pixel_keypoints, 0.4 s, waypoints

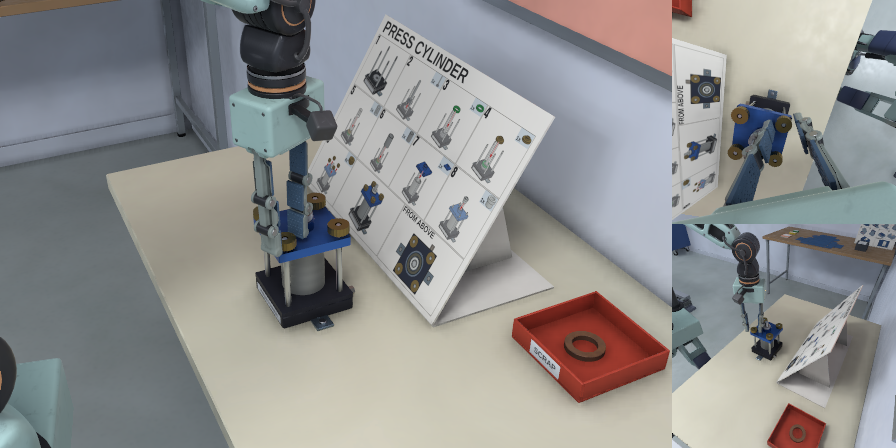R -62 5 983, 1 84 53, -60 43 -67, 37. Base. Camera 1474, -1 -84 -54

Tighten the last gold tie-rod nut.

R444379503463496503433527503 B500500500
